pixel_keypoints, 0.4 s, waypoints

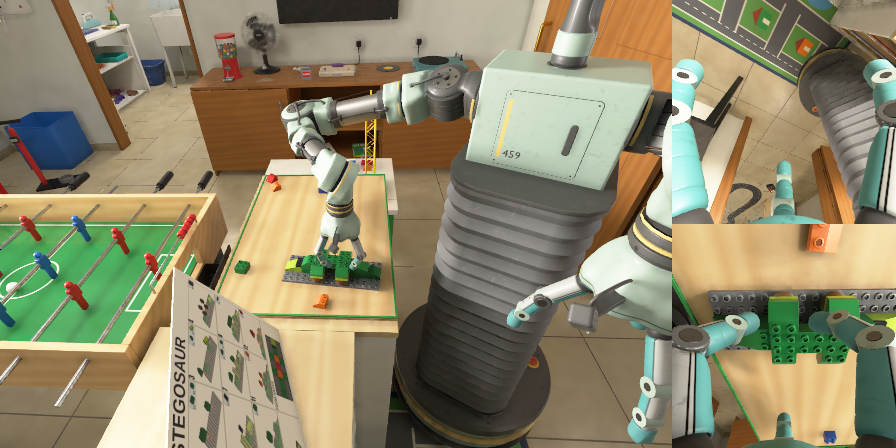R 15 85 885, 4 78 63, -76 -38 52, 104, tips 0 -34 147, 30 17 146, -98 57 126. L 287 139 394, 5 78 62, -84 -31 45, 142, tips 0 82 147, 71 -41 147, -71 -41 147. Base. Camera 708, -5 -78 -62

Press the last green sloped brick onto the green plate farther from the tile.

R503493500524566501487535497t500506501i496498501m500500500 L811574499 B500500500
